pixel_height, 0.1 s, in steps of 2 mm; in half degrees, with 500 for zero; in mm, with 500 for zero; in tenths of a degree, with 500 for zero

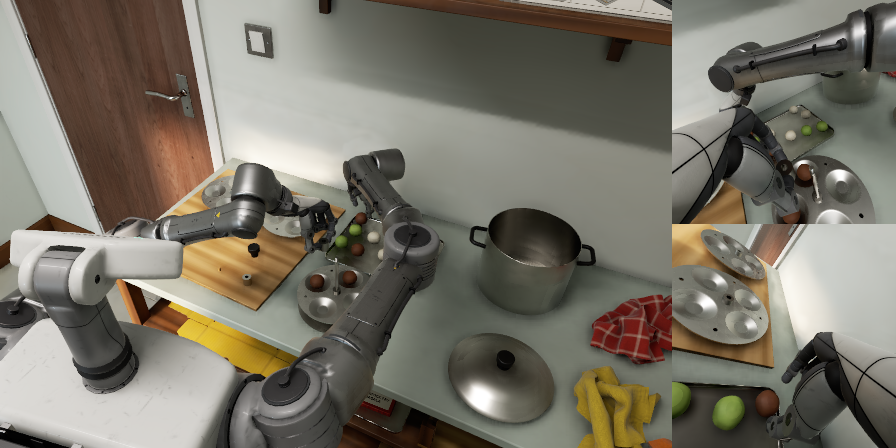R 66 892 1134, 8 100 5, -51 0 86, 30, tips 13 19 134, 16 83 136, 7 47 80, -11 44 71. L -32 774 853, 27 94 -21, -62 0 -79, 6, tips 17 -34 122, 19 -66 124, 7 -48 68, -11 -46 60. Base. Camera 1768, 0 64 77, 100 1 0

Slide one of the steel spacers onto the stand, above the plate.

R360207438t500500500i500500500m500500500r500500500 L326245496500500500494t501491498i501510496m500500500r500500500 B500500500
